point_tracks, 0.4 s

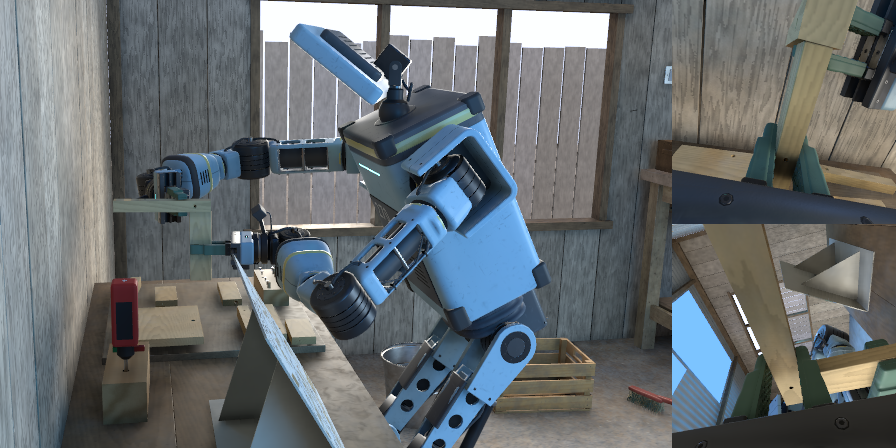R -326 -41 1728, 47 20 -86, -2 98 21, 24. L -297 51 1746, -99 0 -12, -12 -21 97, 15. Base. Camera 1405, 2 -98 -21
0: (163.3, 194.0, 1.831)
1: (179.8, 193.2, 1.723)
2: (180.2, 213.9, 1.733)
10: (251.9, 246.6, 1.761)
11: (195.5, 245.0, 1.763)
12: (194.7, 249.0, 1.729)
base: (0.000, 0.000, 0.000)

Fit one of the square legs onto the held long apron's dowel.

0: (163.0, 193.8, 1.832)
1: (179.3, 187.9, 1.722)
2: (180.2, 217.9, 1.736)
10: (252.1, 248.2, 1.761)
11: (195.5, 247.8, 1.756)
12: (195.1, 250.1, 1.737)
